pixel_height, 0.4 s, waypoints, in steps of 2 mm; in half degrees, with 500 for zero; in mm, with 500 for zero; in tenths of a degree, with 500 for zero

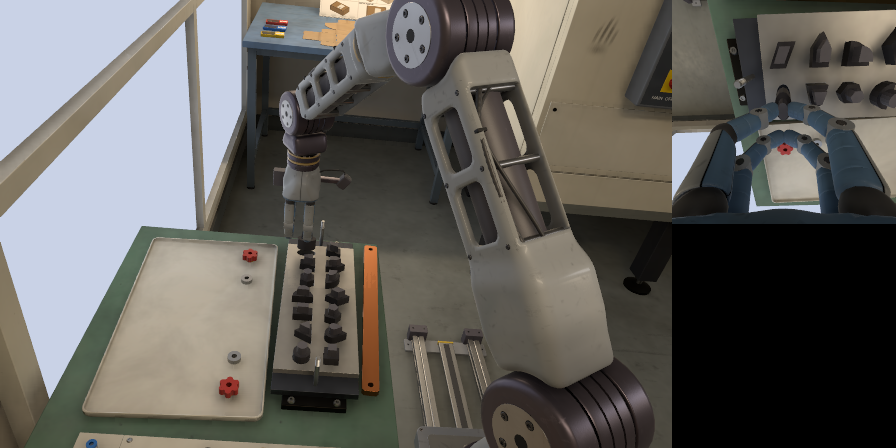R -14 612 870, 0 100 -1, -1 -1 -100, 6, tips 18 -12 146, 18 11 146, -18 5 146, -18 -6 145. Base. Camera 1518, 6 56 83, 100 -10 0

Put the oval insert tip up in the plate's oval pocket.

R298233450500500500494t500512495i500483492m500484492r500515492
